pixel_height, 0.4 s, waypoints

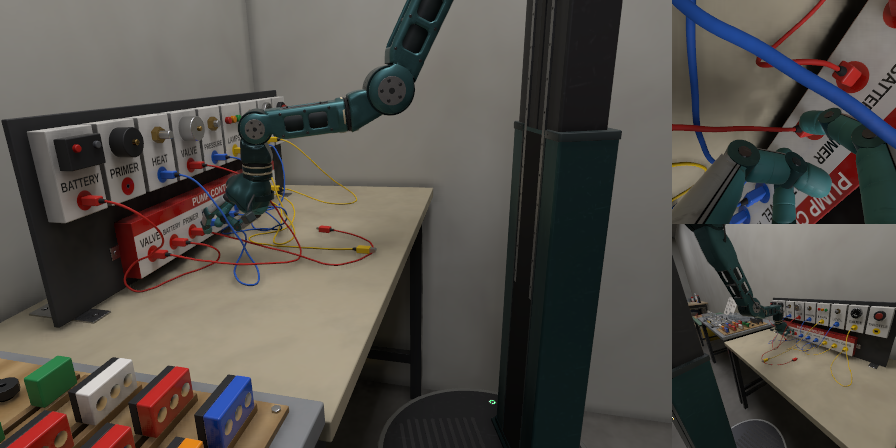R -266 303 966, -67 71 21, -68 -70 20, 33, tips 0 27 114, 21 12 152, -21 12 152. Base. Camera 372, -1 30 95, 100 5 0

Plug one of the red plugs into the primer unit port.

R278223088500501500499t500500499i500500499m499500499 B500500500
